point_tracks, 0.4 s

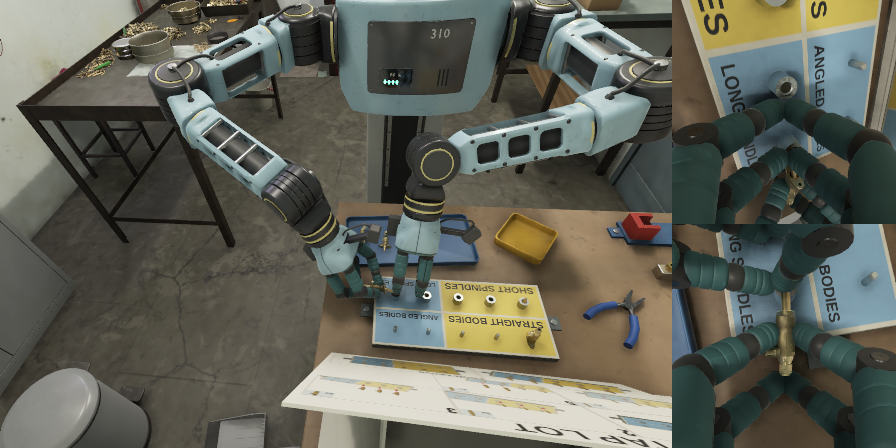R 54 111 629, 53 70 48, -27 68 -68, 5, tips 19 -9 130, 19 11 131, -19 5 130, -19 -5 130. L 123 105 612, -7 90 42, -24 40 -89, 0, tips 19 6 130, 19 -7 130, -19 -4 130, -19 10 129. Base. Camera 567, -6 -67 -74
0: (328.5, 239.9, 0.572)
1: (367.3, 280.9, 0.638)
2: (364.3, 292.1, 0.621)
3: (0.019, -0.009, 0.130)
4: (0.019, 0.011, 0.131)
5: (-0.019, 0.005, 0.130)
6: (-0.019, -0.005, 0.130)
10: (419.3, 221.0, 0.561)
11: (407.3, 288.4, 0.603)
12: (408.1, 282.0, 0.621)
13: (0.019, 0.006, 0.130)
14: (0.019, -0.007, 0.130)
15: (-0.019, -0.004, 0.130)
16: (-0.019, 0.010, 0.129)
base: (0.000, 0.000, 0.000)

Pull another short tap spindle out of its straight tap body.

0: (332.2, 242.2, 0.571)
1: (370.3, 283.7, 0.636)
2: (368.0, 293.0, 0.622)
3: (0.019, 0.012, 0.118)
4: (0.019, -0.024, 0.106)
5: (-0.019, -0.026, 0.107)
6: (-0.019, 0.026, 0.107)
10: (415.8, 228.6, 0.571)
11: (406.0, 293.8, 0.615)
12: (407.0, 286.9, 0.633)
13: (0.019, 0.004, 0.129)
14: (0.019, -0.003, 0.129)
15: (-0.019, -0.001, 0.129)
16: (-0.019, 0.001, 0.129)
